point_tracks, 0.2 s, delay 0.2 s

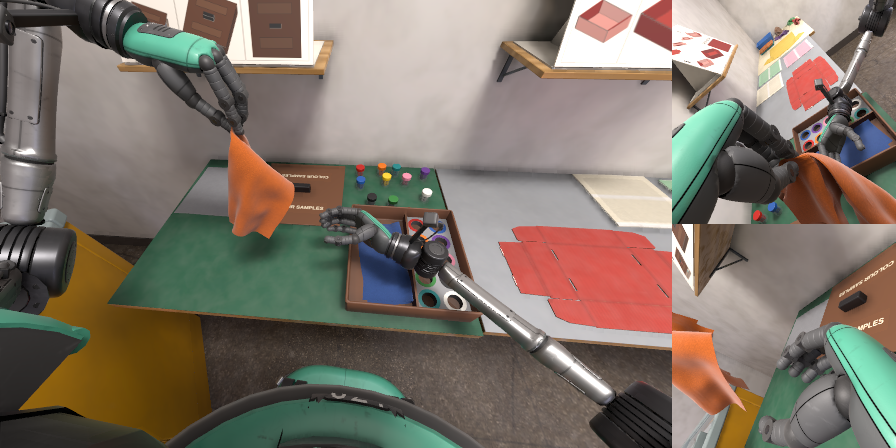R -17 8 487, -98 10 -16, -18 -71 68, 50, tips 15 15 124, 21 80 125, 4 80 125, -12 81 122, -28 83 109. L -159 -152 343, 32 61 72, -94 15 29, 0, tips 17 -45 122, 22 -56 127, 4 -50 123, -13 -47 121, -27 -49 110. Base. Head 8 46. Camera 561, -1 -62 -78
0: (379.6, 221.2, 0.506)
1: (329.8, 239.0, 0.464)
2: (324.7, 215.7, 0.511)
3: (0.015, 0.015, 0.124)
4: (0.021, 0.080, 0.125)
5: (0.004, 0.080, 0.125)
6: (-0.012, 0.081, 0.122)
7: (-0.028, 0.083, 0.109)
10: (162.1, 25.9, 0.256)
11: (225.6, 125.6, 0.346)
12: (236.2, 122.0, 0.340)
13: (0.017, -0.045, 0.122)
14: (0.022, -0.056, 0.127)
15: (0.004, -0.050, 0.123)
16: (-0.013, -0.047, 0.121)
17: (-0.027, -0.049, 0.110)
base: (0.000, 0.000, 0.000)
head: (0.140, 0.803)

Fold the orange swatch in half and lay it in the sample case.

0: (372.4, 227.9, 0.510)
1: (321.7, 239.7, 0.461)
2: (318.5, 218.9, 0.513)
3: (0.015, 0.014, 0.124)
4: (0.021, 0.078, 0.125)
5: (0.004, 0.079, 0.125)
6: (-0.012, 0.079, 0.122)
7: (-0.028, 0.081, 0.109)
13: (0.017, -0.058, 0.117)
14: (0.020, -0.038, 0.120)
15: (0.004, -0.049, 0.123)
16: (-0.013, -0.048, 0.121)
head: (0.141, 0.803)
